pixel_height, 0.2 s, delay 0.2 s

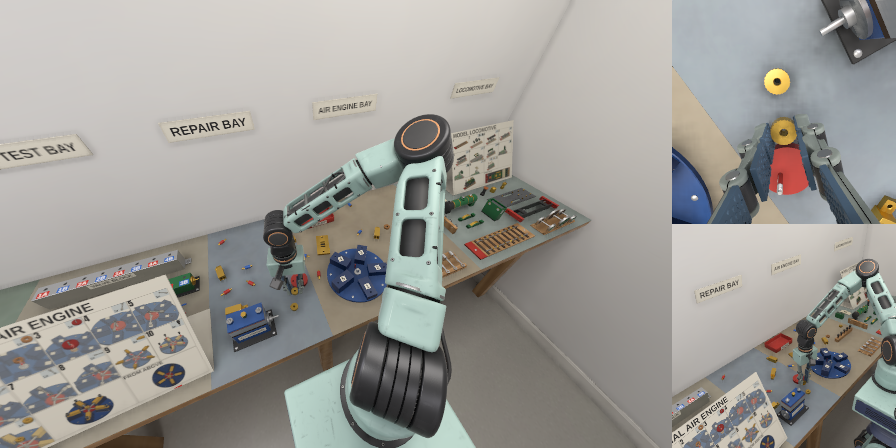R -135 663 364, 0 100 0, -99 0 -13, 22. Base. Camera 714, 0 71 70, 100 0 0

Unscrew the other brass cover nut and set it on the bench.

R294291029500500500492
